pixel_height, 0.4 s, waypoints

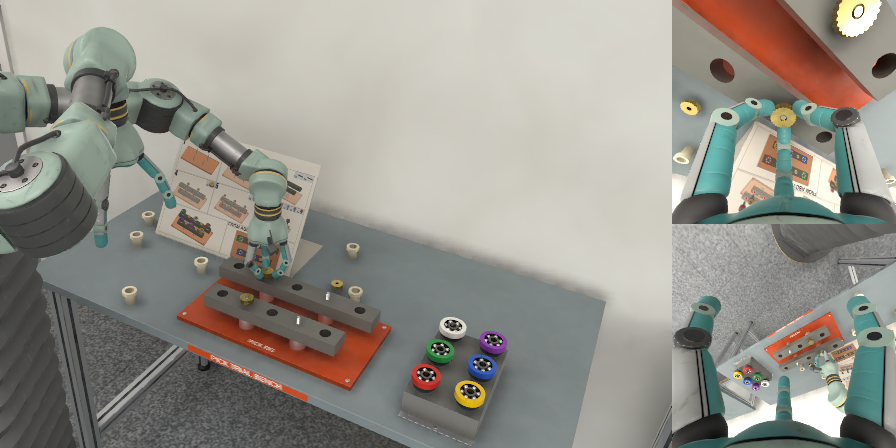R -307 525 875, 0 100 0, 2 0 100, 142, tips 0 -82 147, 71 41 147, -71 41 147. L -104 878 1229, 0 100 -1, -75 -1 -66, 26, tips 0 20 146, 18 -11 146, -19 -11 146. Base. Camera 971, 3 52 86, 100 -6 0

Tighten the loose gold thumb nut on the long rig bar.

R117209446 L266269094501426501511t500507500i506497500m495497500 B500500500
